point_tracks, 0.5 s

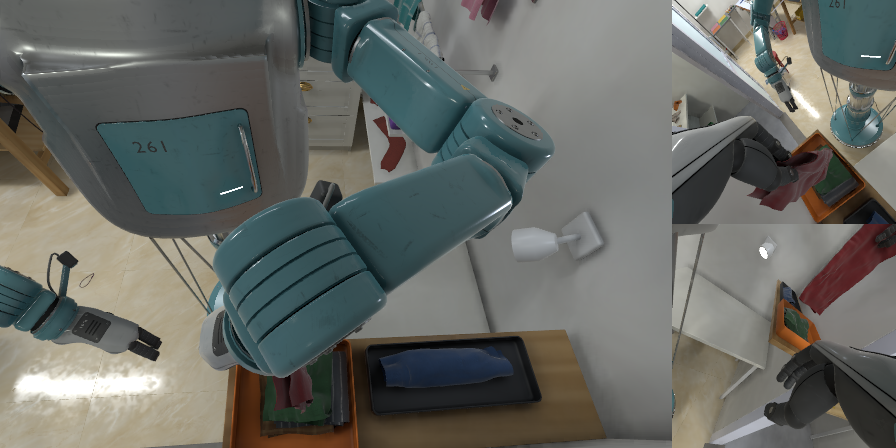R -354 217 633, 1 53 85, 95 26 -17, 33, tips 15 23 124, 21 70 125, 4 70 125. L -60 130 372, 30 46 84, 95 -21 -23, 0, tips 15 -38 125, 22 -49 125, 5 -47 126. Base. Camera 1079, 8 -51 -86
0: (101.7, 323.5, 0.531)
1: (127.5, 338.0, 0.637)
2: (152.2, 347.3, 0.628)
3: (0.015, 0.023, 0.124)
4: (0.021, 0.070, 0.125)
5: (0.004, 0.070, 0.125)
10: (211.8, 318.5, 0.272)
11: (287.5, 343.1, 0.370)
12: (270.4, 345.6, 0.374)
13: (0.015, -0.038, 0.125)
14: (0.022, -0.049, 0.125)
15: (0.005, -0.047, 0.126)
base: (0.000, 0.000, 0.000)

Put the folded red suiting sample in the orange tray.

0: (101.6, 323.5, 0.531)
1: (127.4, 338.0, 0.637)
2: (152.1, 347.3, 0.628)
3: (0.015, 0.022, 0.124)
5: (0.004, 0.071, 0.125)
10: (176.1, 322.9, 0.292)
11: (269.0, 347.9, 0.382)
12: (254.1, 349.6, 0.389)
13: (0.017, -0.058, 0.117)
14: (0.020, -0.037, 0.120)
15: (0.005, -0.041, 0.122)
